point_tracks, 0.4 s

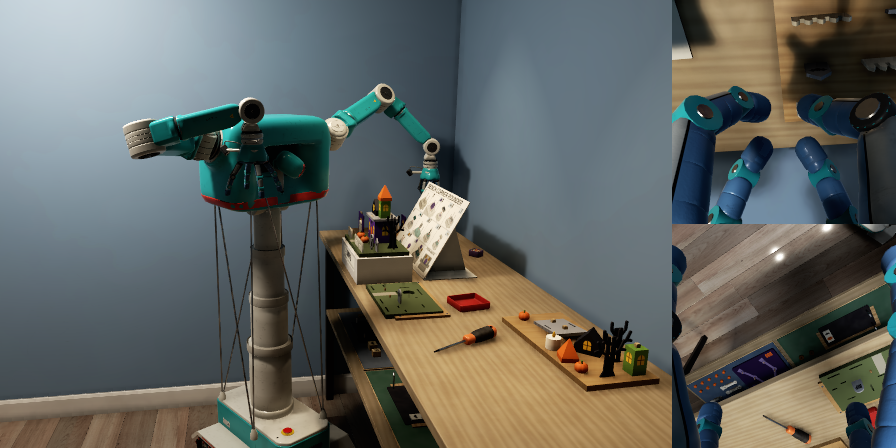R -225 -94 1655, 0 97 24, 92 -10 39, 126, tips 0 -73 123, 72 0 123, 0 72 123, -72 0 123. L 391 -112 2540, -1 97 24, -77 -16 62, 26, tips 0 20 123, 20 0 123, 0 -19 123, -20 0 123. Base. Camera 658, 0 -97 -23
0: (251.4, 144.9, 1.627)
1: (226.7, 190.9, 1.627)
2: (278.4, 186.8, 1.684)
3: (0.000, -0.073, 0.123)
4: (0.072, 0.000, 0.123)
5: (0.000, 0.072, 0.123)
6: (-0.072, 0.000, 0.123)
10: (429.3, 168.1, 2.512)
11: (423.3, 195.7, 2.555)
12: (432.6, 197.2, 2.526)
13: (0.000, 0.020, 0.123)
14: (0.020, 0.000, 0.123)
15: (0.000, -0.019, 0.123)
16: (-0.020, 0.000, 0.123)
base: (0.000, 0.000, 0.000)

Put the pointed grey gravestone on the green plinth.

0: (251.5, 144.9, 1.627)
1: (226.8, 190.8, 1.627)
2: (278.5, 186.8, 1.684)
10: (429.6, 182.9, 2.568)
11: (423.8, 209.7, 2.610)
12: (433.2, 211.1, 2.585)
14: (0.019, 0.000, 0.123)
16: (-0.019, 0.000, 0.123)
base: (0.000, 0.000, -0.001)
